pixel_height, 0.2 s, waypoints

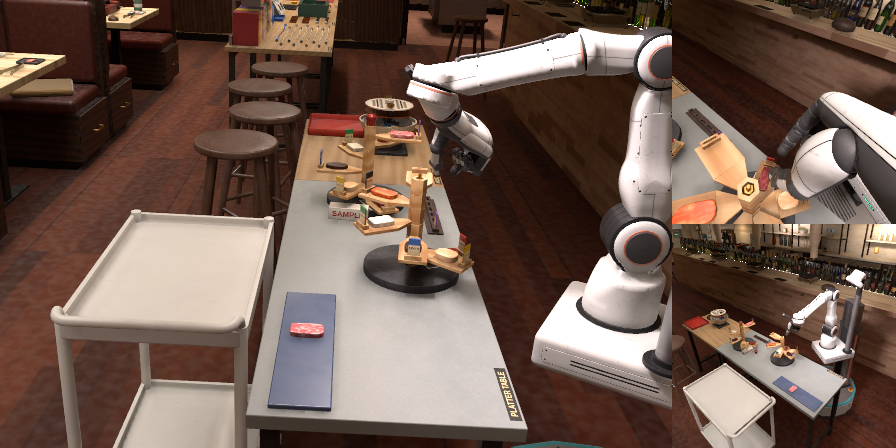R 277 519 1580, -16 90 41, 94 1 35, 9, tips 21 44 176, 22 88 178, 9 62 105, -14 57 94, -30 55 85. Base. Camera 789, 2 39 92, 100 -5 0

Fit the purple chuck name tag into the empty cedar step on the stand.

R459167261491509497491t501505499i501494498m500499499r500500499l501500500 B500500500
